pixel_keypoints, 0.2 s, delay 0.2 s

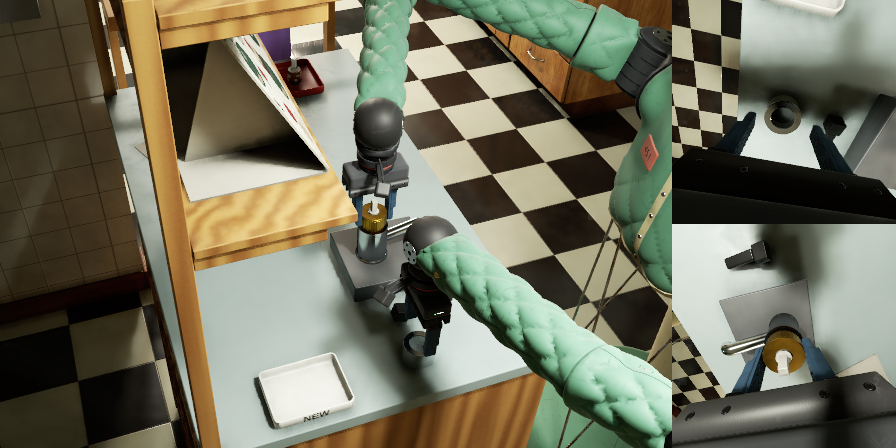R 69 -17 1555, -1 73 68, -95 21 -23, 50. L 146 184 1445, -1 74 68, -30 -65 70, 76. Base. Camera 1185, 1 -73 -68

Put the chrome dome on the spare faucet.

R539410500556478500515491499 L589586500 B500500500
